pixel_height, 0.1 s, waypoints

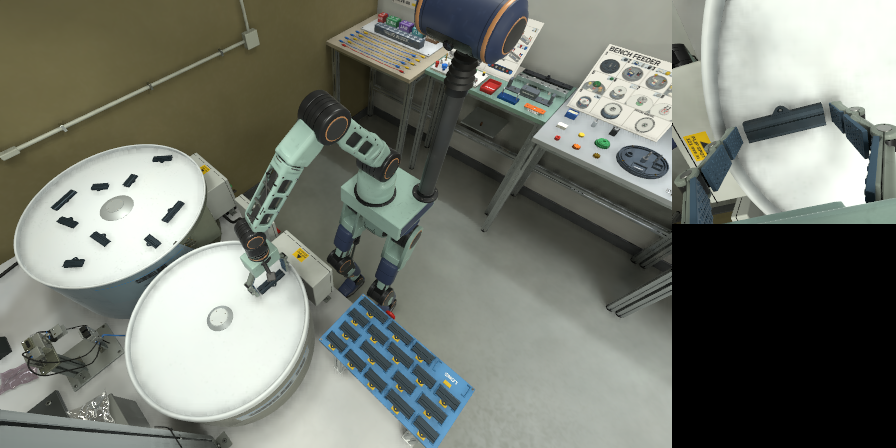R -242 990 468, 0 100 0, -69 0 -72, 112. Base. Camera 1011, -2 82 57, 100 3 0

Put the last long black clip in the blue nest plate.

R270279019501500499500 B501499500
